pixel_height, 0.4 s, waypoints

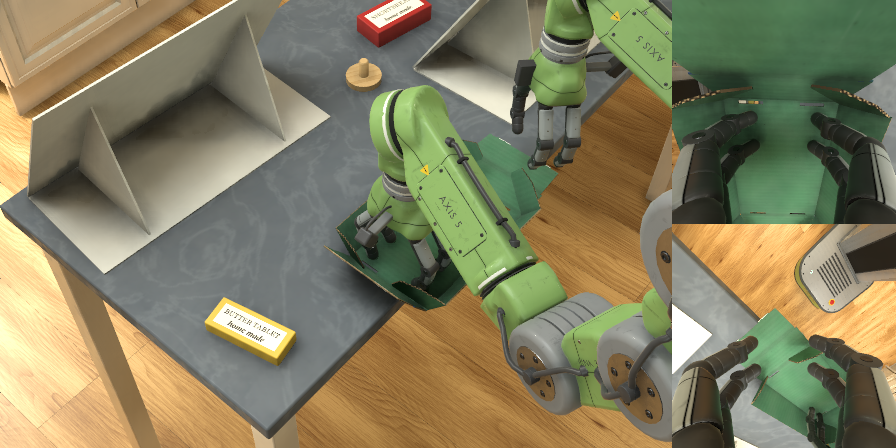R 252 926 881, -6 99 -10, 15 -9 -98, 56, tips 19 -36 146, 18 36 147, -18 36 147, -18 -36 147. L 62 992 737, 0 100 1, -75 0 66, 58, tips 18 37 147, 18 -37 146, -18 -37 146, -18 37 146. Base. Camera 1008, -2 78 63, 100 3 0

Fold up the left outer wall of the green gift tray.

R570161037496532500501t500499501i500501500m500500500r500500501 L403261008499500500499i500501501m500500500r500500501 B500500500
